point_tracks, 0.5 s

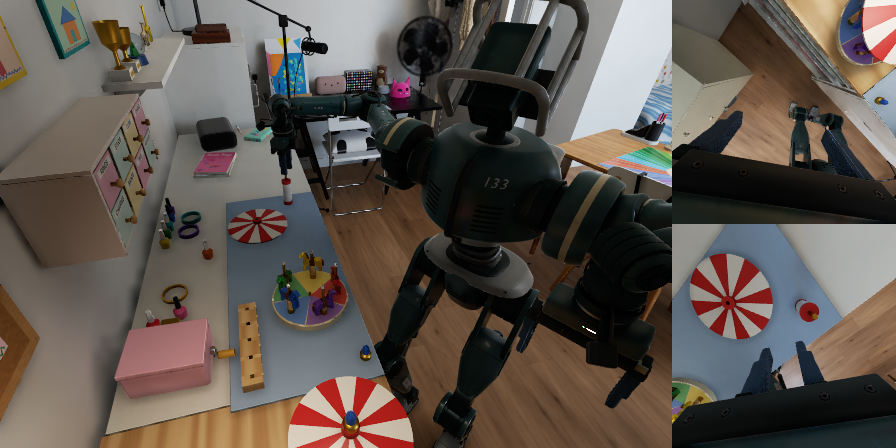R -166 -187 1239, 1 81 58, 25 -57 79, 34. L 329 207 528, 1 82 58, -70 -41 58, 110. Base. Camera 744, -1 -82 -58
0: (282.0, 133.0, 1.169)
1: (282.6, 170.8, 1.218)
2: (288.3, 163.7, 1.260)
10: (599.0, 310.5, 0.459)
11: (519.7, 340.6, 0.566)
12: (617.1, 398.6, 0.490)
base: (0.000, 0.000, 0.000)

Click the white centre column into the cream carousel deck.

0: (277.8, 127.8, 1.220)
1: (276.9, 165.0, 1.265)
2: (286.0, 157.2, 1.314)
10: (598.9, 310.4, 0.459)
11: (519.6, 340.5, 0.566)
12: (617.0, 398.5, 0.490)
